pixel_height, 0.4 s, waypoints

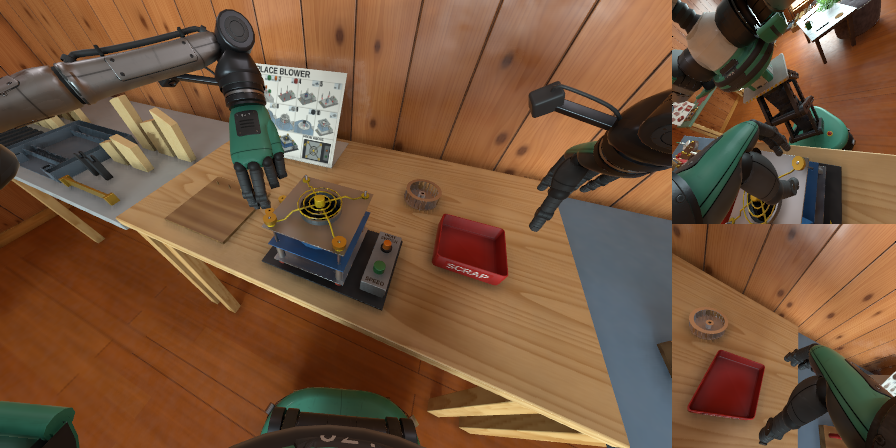R 348 266 277, 0 100 0, 63 0 78, 96, tips 15 -12 123, 21 106 124, 4 106 125, -13 107 122, -28 104 102. L -141 268 316, 0 100 2, -24 -2 97, 40, tips 14 -19 124, 24 -74 125, 6 -75 125, -10 -40 66, -21 -39 60. Base. Head 4 41. Camera 486, -1 75 66, 100 1 0

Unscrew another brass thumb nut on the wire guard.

R542202221 L264204195499522500499t500500500l499500500 B500500500
